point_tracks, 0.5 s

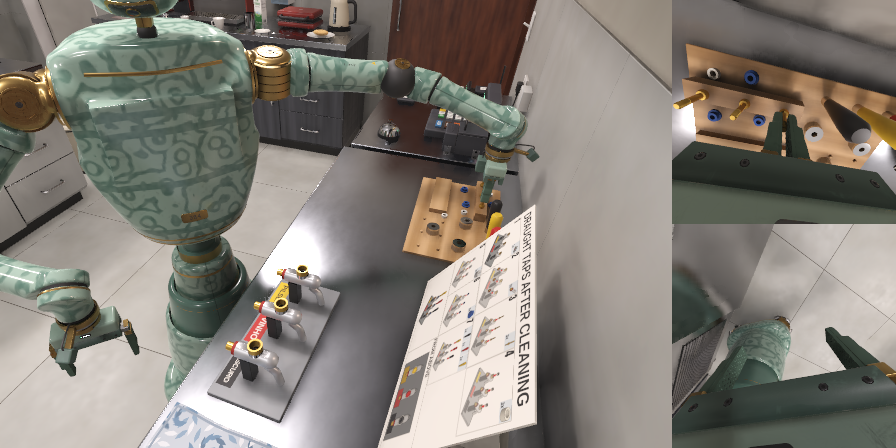R -487 282 821, -3 79 61, -90 25 -35, 110. L 409 -75 1071, -2 79 61, -30 58 -76, 7. Base. Camera 1561, 2 -79 -61
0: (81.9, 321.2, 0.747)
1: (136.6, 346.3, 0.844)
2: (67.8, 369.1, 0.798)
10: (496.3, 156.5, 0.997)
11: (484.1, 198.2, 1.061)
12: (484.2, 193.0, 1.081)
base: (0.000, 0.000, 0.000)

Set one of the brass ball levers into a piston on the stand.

0: (81.8, 321.1, 0.747)
1: (136.6, 346.2, 0.844)
2: (67.7, 369.1, 0.798)
10: (500.1, 144.2, 0.977)
11: (487.5, 186.8, 1.043)
12: (487.5, 183.1, 1.058)
base: (0.000, 0.000, -0.001)
